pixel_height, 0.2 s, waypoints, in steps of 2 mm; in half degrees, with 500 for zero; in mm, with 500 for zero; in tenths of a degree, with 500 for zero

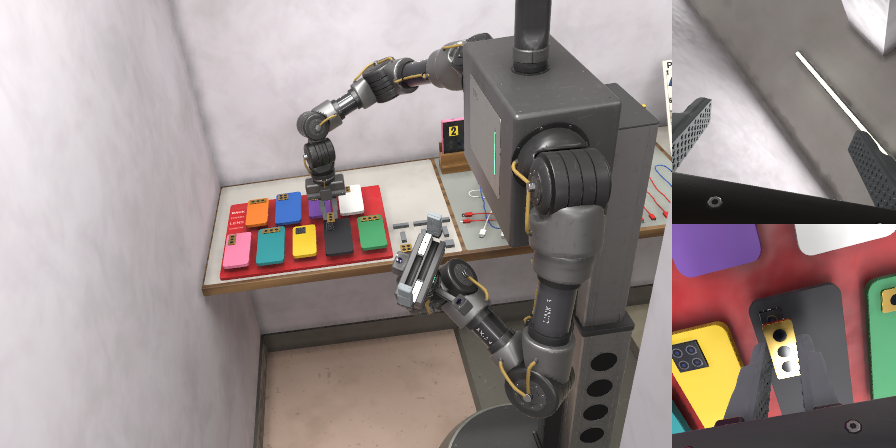R -154 1055 1559, 1 100 -1, 100 -1 5, 21. L 50 601 758, -2 -83 -55, 47 -50 73, 110. Base. Camera 1972, -7 57 82, 99 13 0

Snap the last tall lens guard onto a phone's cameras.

R327214457500500501491 L420252685500500500500 B500500500
